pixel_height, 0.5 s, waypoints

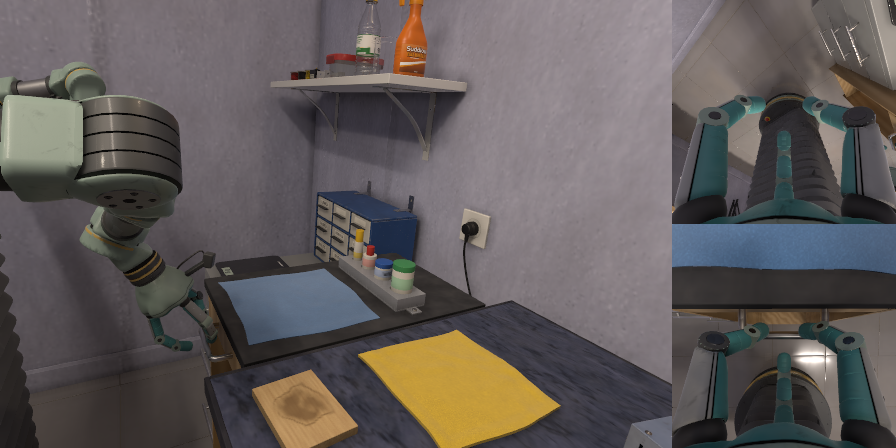R -223 413 632, 44 87 23, 2 25 -97, 40, tips 0 -28 146, 24 14 147, -24 14 147. L -611 218 1000, 0 100 0, 94 0 34, 49, tips 0 33 147, 28 -16 147, -28 -16 147. Base. Camera 529, 2 28 96, 100 -7 0

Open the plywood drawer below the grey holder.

R207342093500500500500t500500500i500500500m500500500 L093179310500500500501t500500500i500500500m500500500 B500500500
